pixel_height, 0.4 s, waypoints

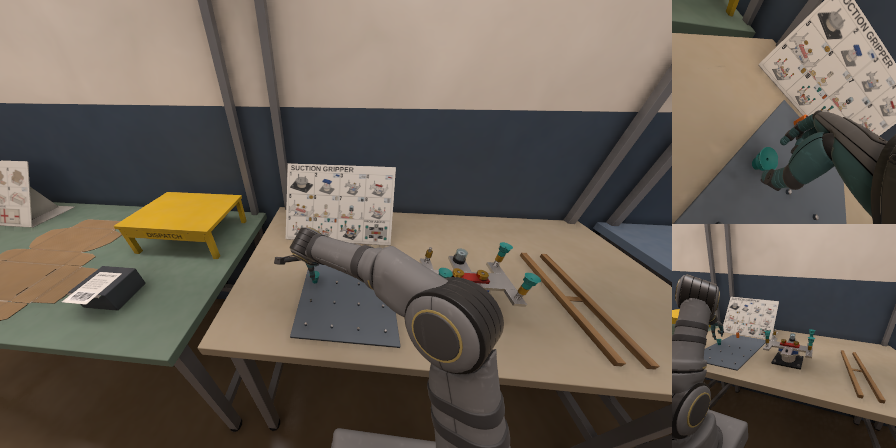R -66 509 490, 0 100 0, 8 0 100, 27, tips 12 12 105, 13 66 105, 5 36 63. Base. Camera 563, 0 57 82, 100 0 0

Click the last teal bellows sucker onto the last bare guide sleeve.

R314273034500500501501t500500500i499500500m500500500 B500500500
